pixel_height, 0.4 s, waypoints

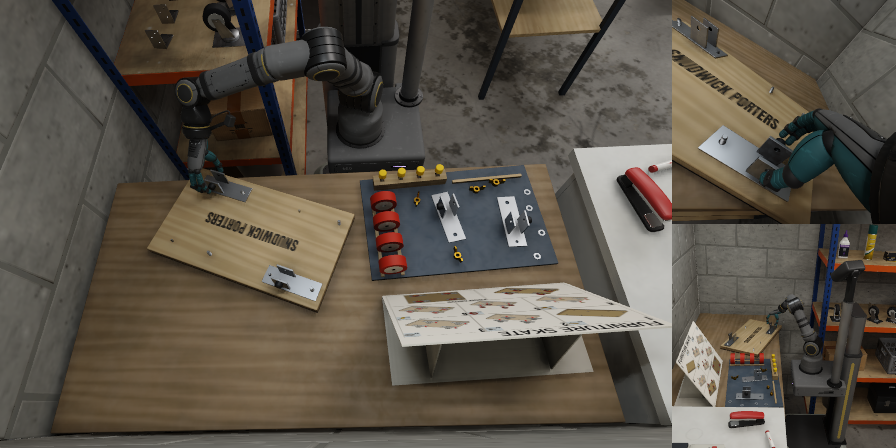R -358 819 536, 17 98 -10, -42 -2 -91, 52, tips 12 7 104, 18 72 106, 3 70 105. Base. Camera 890, -5 90 44, 100 5 0

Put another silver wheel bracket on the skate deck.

R230181105500480505511t501494500i500505500m501508500 B500500500
